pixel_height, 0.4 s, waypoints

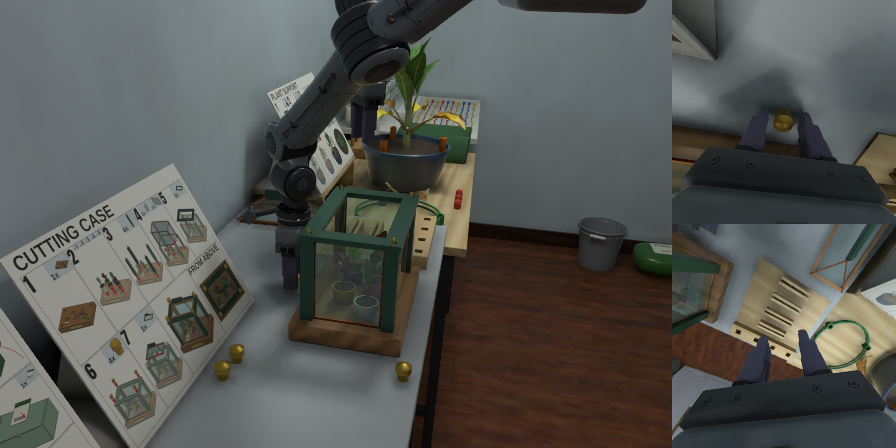R 69 319 1313, 0 100 0, -44 1 90, 40. L -71 558 1071, 1 100 0, 20 0 98, 42. Base. Camera 571, 1 38 93, 100 -3 0

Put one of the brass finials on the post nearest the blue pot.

R362134252 L293277013500500500460 B500500500
